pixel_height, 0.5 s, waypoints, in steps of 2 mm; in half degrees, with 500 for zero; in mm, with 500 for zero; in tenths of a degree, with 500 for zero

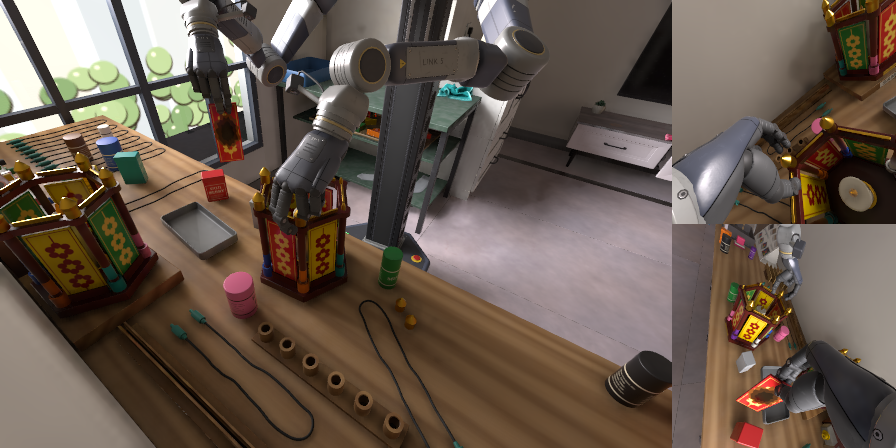R -239 255 700, 0 100 0, 30 0 -95, 0, tips 15 39 123, 23 50 125, 6 51 125, -10 43 56, -22 42 51. L -45 318 400, 0 100 0, 62 0 79, 45, tips 15 -13 124, 24 -73 125, 6 -73 126, -10 -41 63, -21 -39 58. Base. Camera 1307, 3 64 77, 100 -4 0

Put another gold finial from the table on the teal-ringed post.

R223106526500500500500t508549464i490467477m497472478r500500500l501499501 L313206507500498500493t500493500i500501501m500499500r500500503l501500501 B500500500
